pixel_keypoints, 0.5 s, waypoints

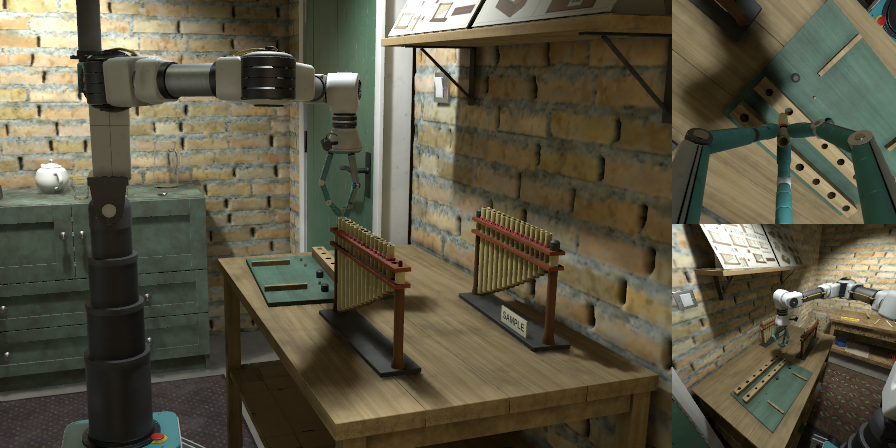R 19 -29 1779, 0 98 21, -48 -18 86, 8, tips 0 -11 199, 9 5 199, -9 5 199. Base. Camera 1333, 1 -98 -20

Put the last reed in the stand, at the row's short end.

R525362376527447379522445376t500508498i489494496m511494496 B500500500
